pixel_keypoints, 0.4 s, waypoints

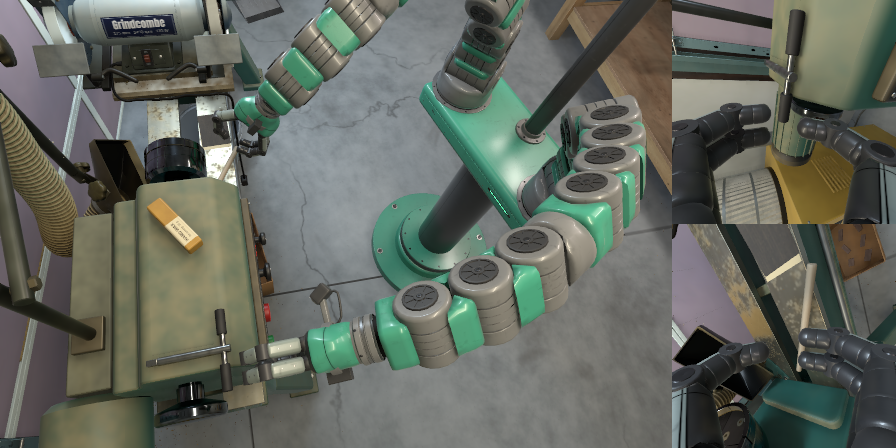R -231 -180 938, -64 36 68, 76 45 48, 24, tips 0 -21 130, 12 20 131, -12 20 130. L -112 191 558, -94 29 17, 25 27 93, 22, tips 0 20 129, 12 -19 131, -12 -19 131. Camera 897, 10 -42 -90

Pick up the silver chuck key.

R404336514386379537401388524t500500500i500500500m500500500 L492686505415718507398717503t500500500i500500500m500500500
